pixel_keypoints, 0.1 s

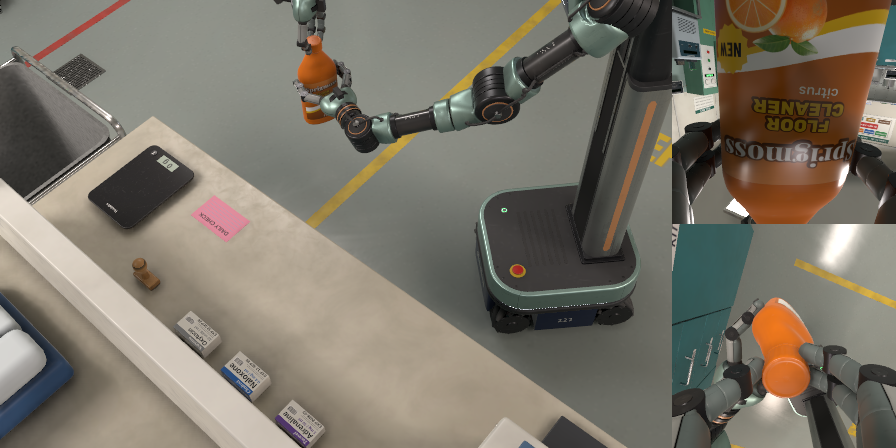R -58 -432 1801, 9 58 81, 32 -78 53, 29, tips 0 -24 145, 12 20 146, -12 25 146. L -44 -370 1887, -45 -69 57, -89 42 -20, 89, tips 0 57 146, 12 -49 147, -12 -49 147. Camera 1378, -10 -60 -80

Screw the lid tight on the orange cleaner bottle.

R469166499472237501478219498t500498500m500500500 L503320500465288500498267499t500475500i500519499m500520499
